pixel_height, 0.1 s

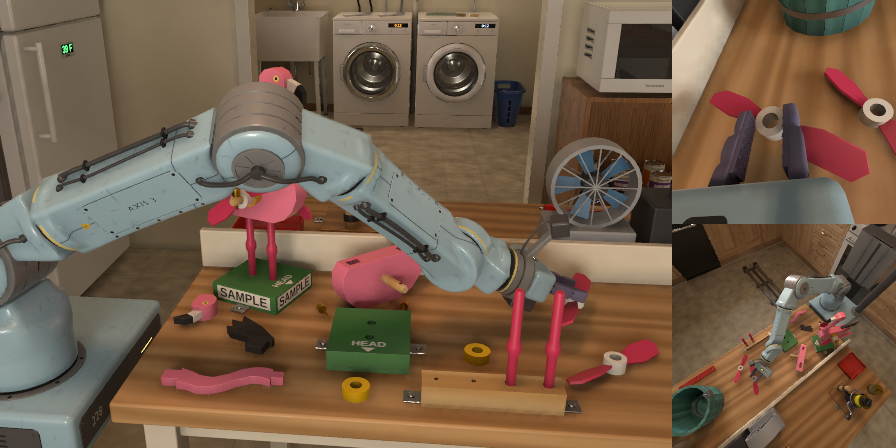R 336 453 870, 92 37 11, 12 0 -99, 28. Base. Camera 518, 0 37 93, 100 1 0

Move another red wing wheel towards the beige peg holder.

R563312046500502500489 B500500500
